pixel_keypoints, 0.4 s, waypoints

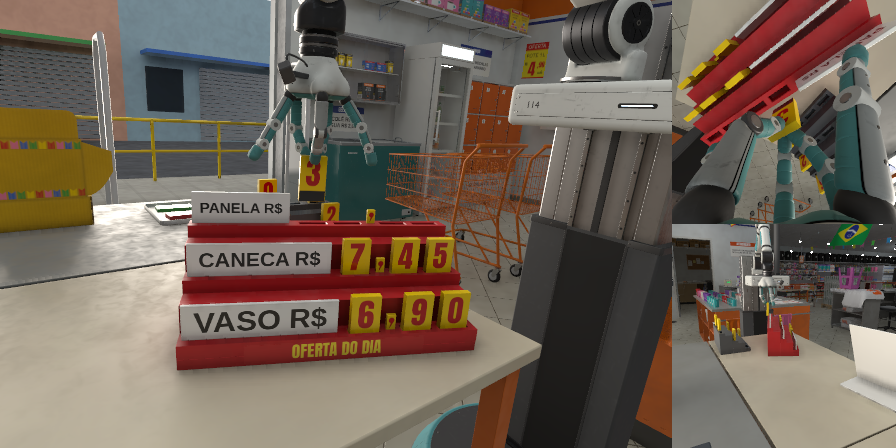R -36 -113 670, -6 96 27, -23 -27 94, 7, tips 0 -12 146, 97 -31 142, 6 10 146, -6 10 146, -90 -29 145. Base. Camera 338, 6 -96 -26

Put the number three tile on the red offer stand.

R482299487481418483478413490t500528479i503499498m488480484r511478483l500500500 B500500500
